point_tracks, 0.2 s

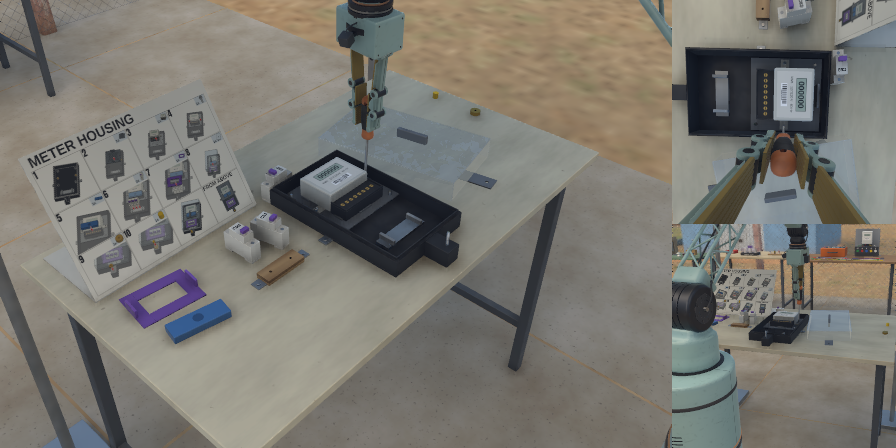R 66 -235 1540, 0 78 62, -66 -47 59, 31. Camera 966, 0 -78 -62
0: (367.3, 64.3, 1.466)
1: (373.5, 119.7, 1.525)
2: (357.6, 110.8, 1.555)

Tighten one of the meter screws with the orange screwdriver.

0: (366.8, 64.3, 1.466)
1: (373.7, 117.5, 1.532)
2: (356.4, 112.8, 1.548)
